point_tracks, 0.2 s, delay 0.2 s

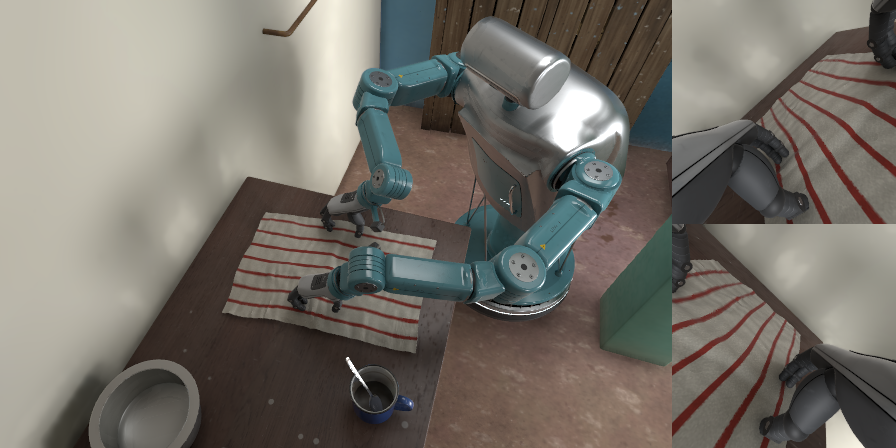R 20 14 1120, 4 61 79, -93 -27 26, 56, tips 15 12 124, 21 82 125, 4 82 125. L -37 177 996, 4 62 79, 98 14 -16, 56, tips 15 -11 124, 21 -82 125, 4 -82 125. Camera 903, -5 -62 -78
0: (341.6, 196.7, 1.025)
1: (357.5, 233.0, 1.110)
2: (328.8, 224.5, 1.130)
3: (0.015, 0.012, 0.124)
4: (0.021, 0.082, 0.125)
5: (0.004, 0.082, 0.125)
10: (314.0, 275.0, 0.901)
11: (335.0, 307.0, 0.989)
12: (301.4, 301.1, 1.002)
13: (0.015, -0.011, 0.124)
14: (0.021, -0.082, 0.125)
15: (0.004, -0.082, 0.125)

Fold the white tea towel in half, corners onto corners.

0: (341.6, 197.6, 1.028)
1: (357.6, 233.9, 1.113)
2: (328.8, 225.3, 1.132)
3: (0.015, 0.011, 0.124)
10: (314.2, 275.7, 0.904)
11: (335.1, 307.5, 0.992)
12: (301.5, 301.6, 1.004)
